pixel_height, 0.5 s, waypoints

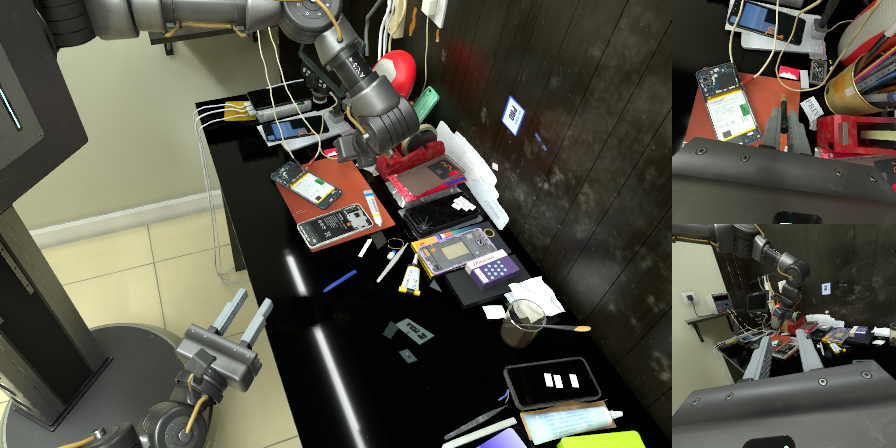R -101 685 438, 43 -11 90, 90 -6 -43, 34. L 62 792 905, -21 79 58, 94 1 33, 10. Camera 879, 3 75 66, 100 -4 0

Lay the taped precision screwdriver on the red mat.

R252302194 L353180038500501500499
